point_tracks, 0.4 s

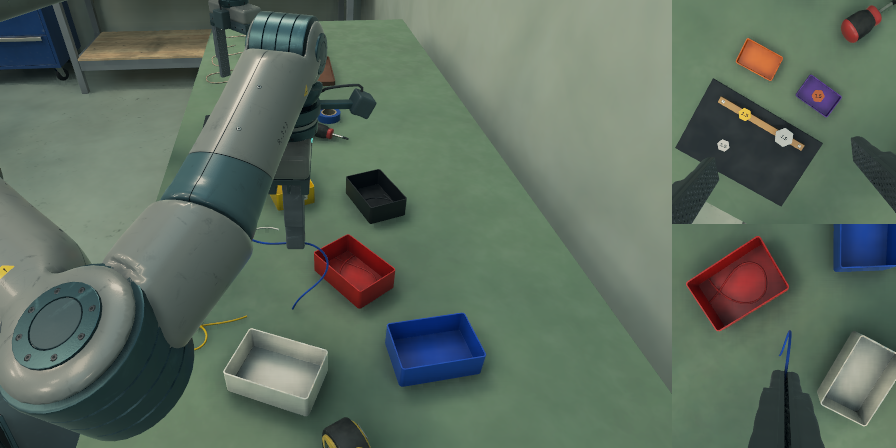R -56 19 670, -2 78 63, 1 63 -78, 2. L -216 -336 1125, -1 78 62, 71 44 -55, 128. Camera 587, 1 -78 -62
0: (291.2, 162.2, 0.595)
1: (295.2, 231.5, 0.679)
2: (294.3, 241.6, 0.662)
10: (235.4, 24.5, 1.050)
11: (261.7, 87.4, 1.084)
12: (222.9, 69.7, 1.165)

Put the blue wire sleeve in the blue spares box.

0: (375.2, 152.9, 0.519)
1: (369.1, 233.6, 0.601)
2: (370.6, 244.2, 0.586)
10: (235.4, 24.5, 1.050)
11: (261.6, 87.4, 1.084)
12: (222.9, 69.7, 1.165)
